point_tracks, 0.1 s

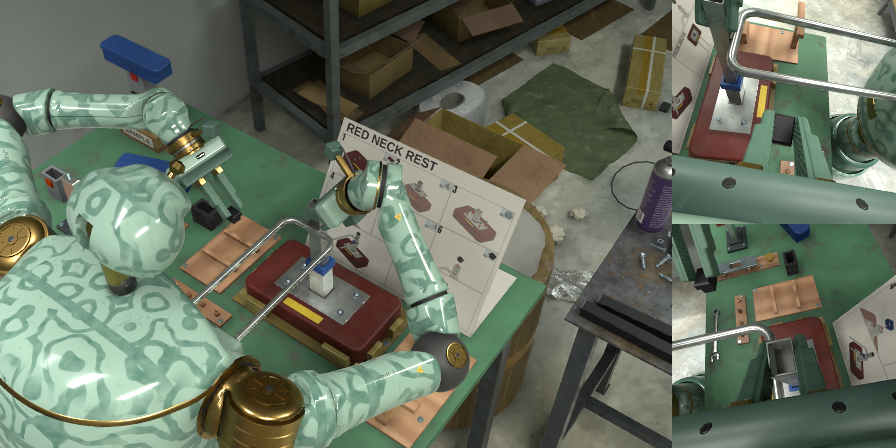R -42 -25 1452, -55 17 82, 61 -58 53, 21. L -192 -30 1457, 56 82 12, -67 54 -51, 20. Base. Camera 1298, -2 -70 -72
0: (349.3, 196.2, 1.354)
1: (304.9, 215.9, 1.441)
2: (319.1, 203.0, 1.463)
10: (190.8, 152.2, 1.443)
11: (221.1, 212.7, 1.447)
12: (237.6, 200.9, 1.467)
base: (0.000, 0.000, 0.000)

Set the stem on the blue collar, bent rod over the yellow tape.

0: (350.2, 203.7, 1.368)
1: (309.1, 220.0, 1.459)
2: (315.9, 213.8, 1.470)
10: (190.8, 152.3, 1.442)
11: (225.4, 209.8, 1.452)
12: (233.5, 203.9, 1.462)
